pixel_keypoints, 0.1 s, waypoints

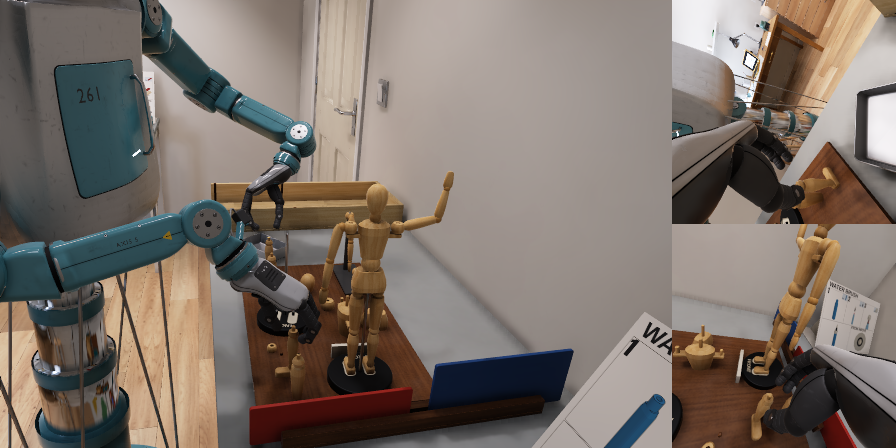R -72 165 787, 6 79 61, 92 20 -35, 34, tips 15 23 124, 24 72 125, 7 72 125. L -162 0 1147, 12 99 -10, 93 -8 36, 34, tips 15 -22 124, 24 -71 125, 6 -71 125. Base. Camera 1333, 6 -93 -36

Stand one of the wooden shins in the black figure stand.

R446595526444666522468678526t500506500i500496500m500495500 L424423501440497500420499502t500500500i500500500m500501500 B500500500
